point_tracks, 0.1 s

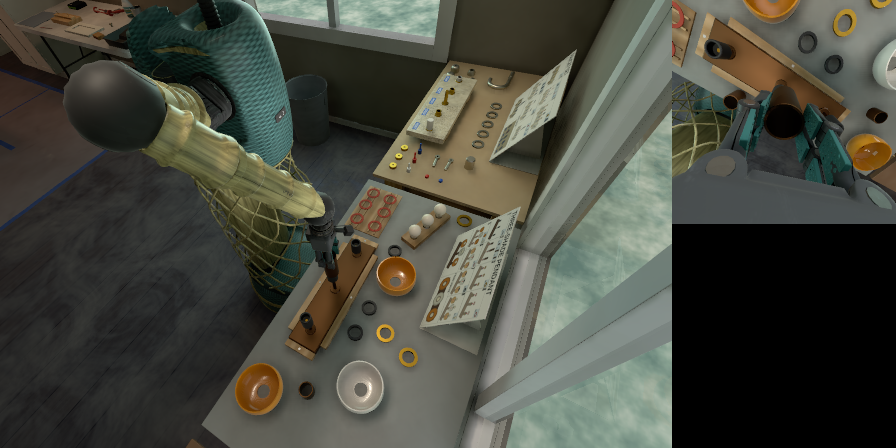R -23 100 1028, 10 60 79, -24 79 -57, 43. Base. Camera 1144, -10 -60 -80
0: (322.4, 232.9, 0.933)
1: (330.2, 246.9, 1.046)
2: (325.0, 264.1, 1.010)
base: (0.000, 0.000, 0.000)

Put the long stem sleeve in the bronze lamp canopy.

0: (321.5, 231.2, 0.940)
1: (328.9, 246.4, 1.050)
2: (324.5, 260.9, 1.020)
